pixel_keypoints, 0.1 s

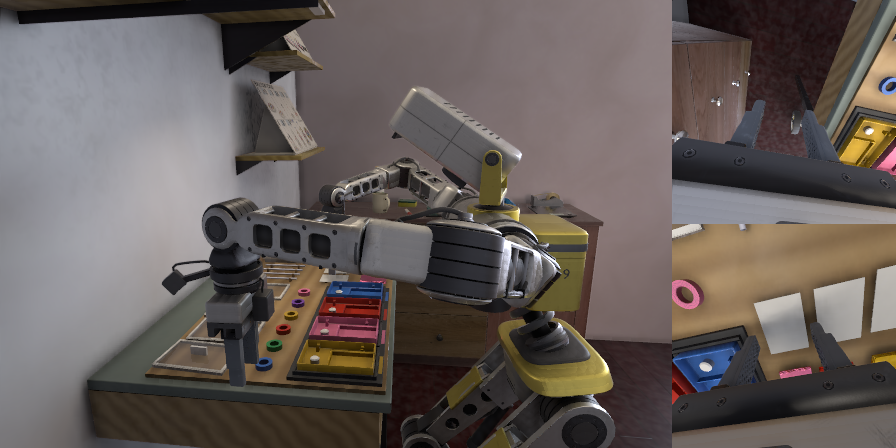R -6 124 1275, 2 97 24, 15 -24 96, 63. L -130 202 620, 3 97 24, 15 -24 96, 46. Base. Camera 479, -2 -97 -24

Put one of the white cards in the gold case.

R496511503495577503499563503 L402592501 B500500500
